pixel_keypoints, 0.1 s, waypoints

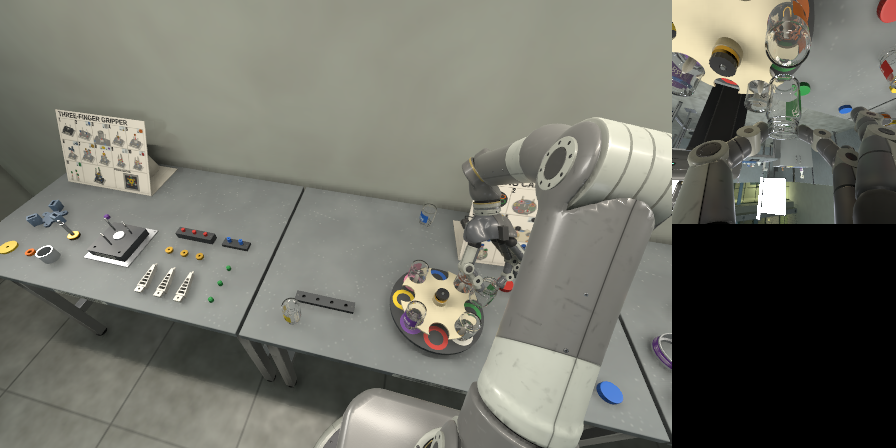R 388 145 737, 13 98 16, 98 -15 10, 34, tips 0 -31 175, 30 96 176, 0 26 178, -30 94 176. Base. Camera 854, 0 -66 -75

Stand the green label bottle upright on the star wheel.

R647525531642595525656592522t500521493i500500500m500469487r500501499 B500500500
